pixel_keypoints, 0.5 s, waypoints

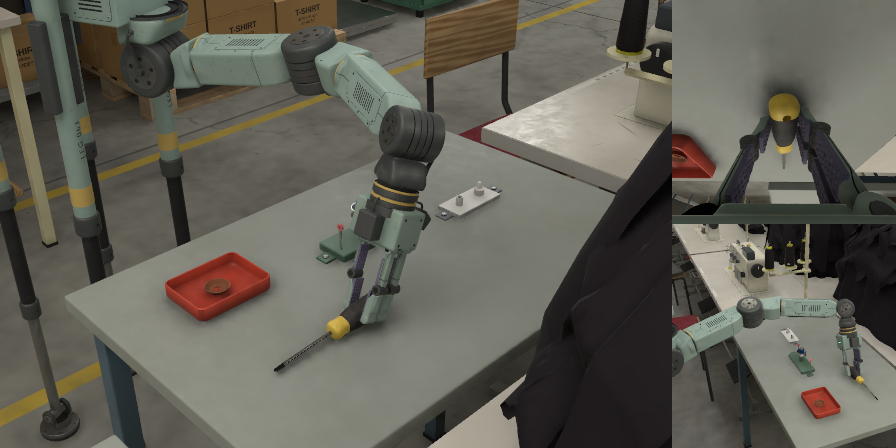R 40 111 1198, -25 94 24, 70 35 -63, 33. Base. Camera 725, -2 -86 -50

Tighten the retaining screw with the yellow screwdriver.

R550493499522609490532618507 B500500500
